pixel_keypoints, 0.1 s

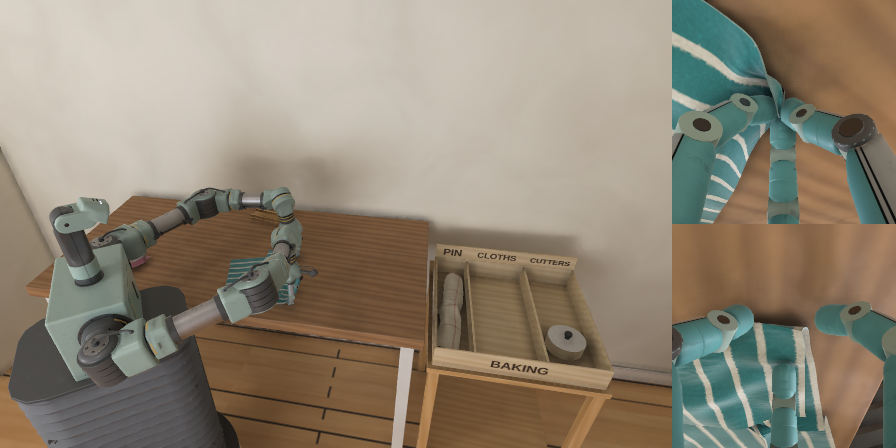R -165 242 1456, -5 83 56, -65 40 -65, 46, tips 0 -31 147, 27 16 146, -27 15 146. L -155 109 1656, 16 82 54, 56 -53 64, 0, tips 0 5 148, 9 -8 148, -6 -4 148. Base. Camera 1880, -2 -83 -55

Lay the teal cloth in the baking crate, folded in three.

R451568504458602501446613506t500500500i500500500m500500501 L452502500462537502457543497t500482490i479515486m521512485 B500500500
